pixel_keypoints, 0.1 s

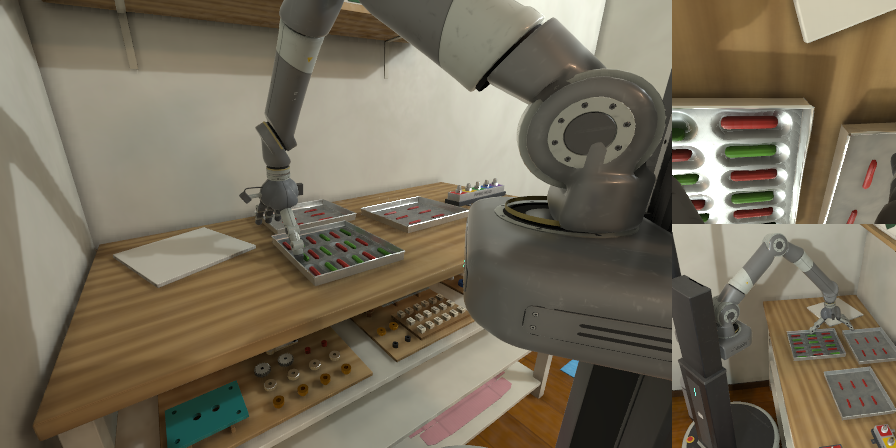R -151 40 864, -3 90 43, -49 -39 78, 152, tips 0 -119 156, 30 118 160, 0 118 161, -30 119 160. Base. Camera 332, -3 -95 -32

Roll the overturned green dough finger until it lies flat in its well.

R442460499456541500434502499t500501501i500500500m500501499r500500500 B500500500
